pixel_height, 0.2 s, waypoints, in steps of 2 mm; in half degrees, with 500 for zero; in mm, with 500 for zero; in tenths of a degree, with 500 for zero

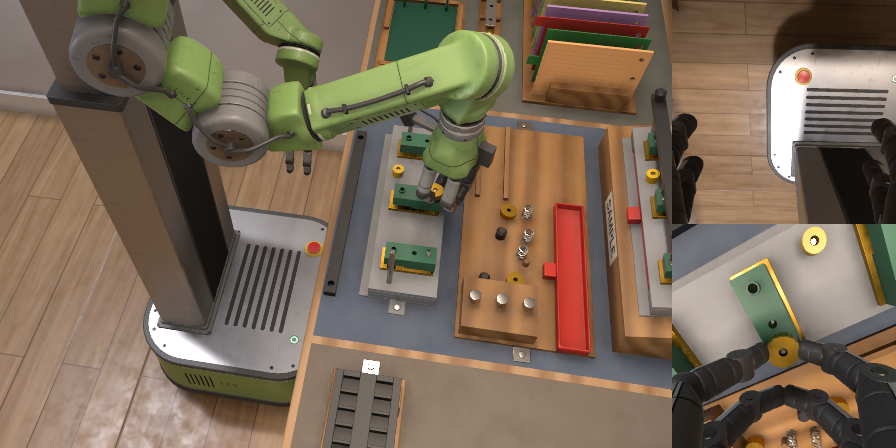R 160 800 596, 0 100 -1, 56 0 83, 17, tips 17 -17 146, 18 17 146, -18 4 141, -18 -5 141. L -74 1090 955, 0 100 0, -16 0 -99, 126, tips 18 74 147, 18 -74 147, -18 -74 147, -18 74 147. Base. Camera 1692, -1 83 56, 100 1 0

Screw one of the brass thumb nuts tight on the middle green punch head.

R443195446500536500485t502529485i500459475m500474484r500526484 L304141301 B500500500
